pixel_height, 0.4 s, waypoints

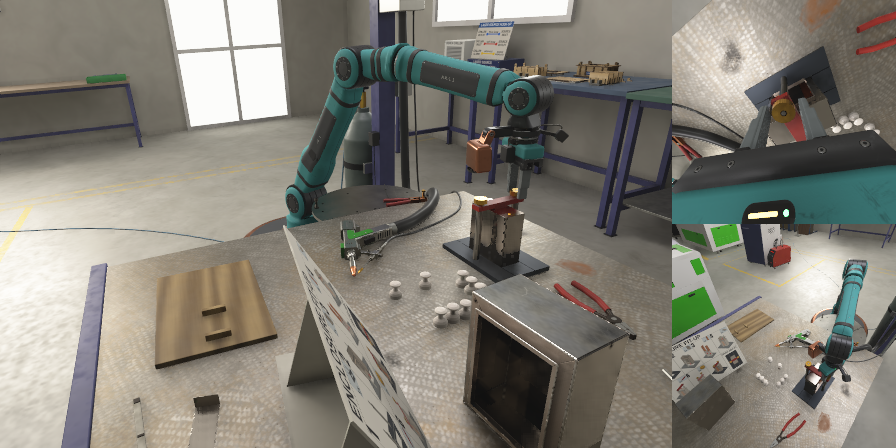R 421 389 1034, 0 100 0, 13 0 -99, 40. Camera 562, -2 40 91, 100 5 0

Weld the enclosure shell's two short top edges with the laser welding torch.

R516180196499499499500
